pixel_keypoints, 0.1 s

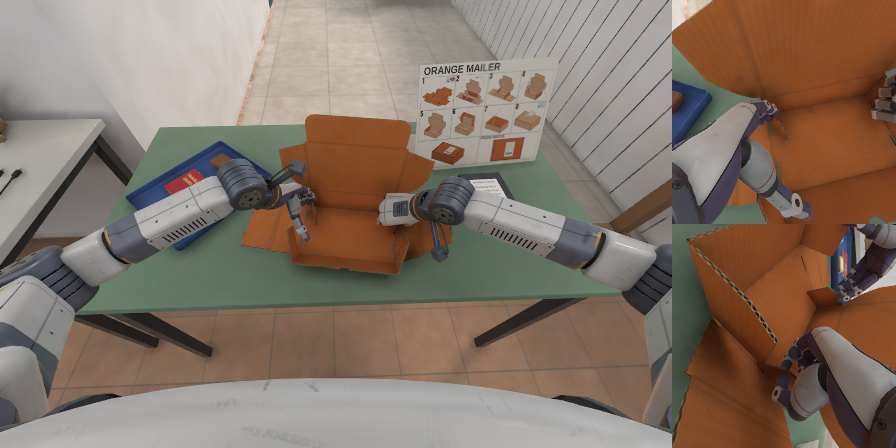R 157 -9 727, 20 10 97, -98 0 20, 0, tips 19 36 105, 20 50 107, 6 45 63, -10 43 56, -22 42 51. L -64 -14 676, 47 67 58, -1 66 -75, 96, tips 15 25 116, 22 -118 117, 3 -119 118, -13 -119 114, -28 -115 93. Base. Head 0 55. Camera 1404, 0 -58 -81

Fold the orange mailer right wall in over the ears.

R557487506561496505553496505t501510495i501492494m500500500r500500499l501499501 L447442519472519516476474515t500500500i499501501m501500500r500500500l500500500 B500500500
